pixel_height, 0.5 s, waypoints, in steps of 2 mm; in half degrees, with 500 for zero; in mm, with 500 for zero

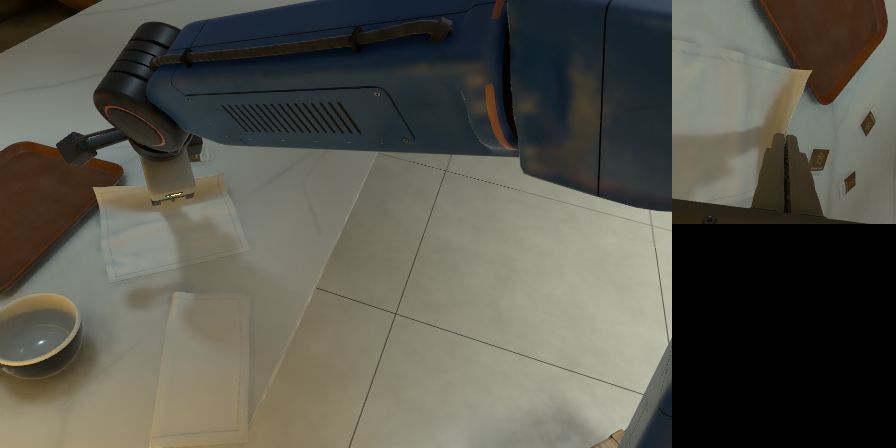R -207 464 582, -25 81 53, -34 -59 74, 2. Camera 1270, 5 67 74, 100 -8 0

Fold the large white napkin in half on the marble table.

R158180403500500500503
